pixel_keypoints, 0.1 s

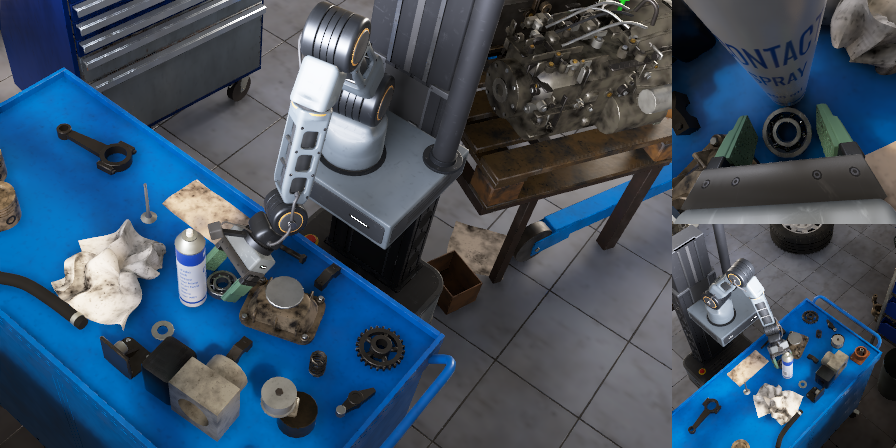R -220 107 1543, -67 70 25, -54 -70 47, 72. Camera 1308, 11 -63 -77

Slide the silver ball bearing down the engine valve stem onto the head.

R425517500392597506378566495
